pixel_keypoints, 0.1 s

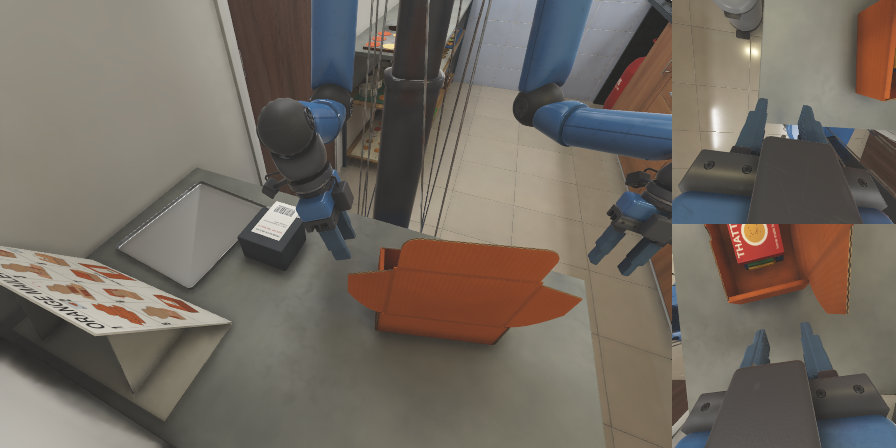R 14 33 544, 37 74 57, -19 66 -73, 40. L 506 68 565, -18 81 56, -89 -38 26, 40. Base. Camera 610, -2 -68 -73

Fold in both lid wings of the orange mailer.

R474451480505516483500553481 L828481455753549469790578450 B500500500
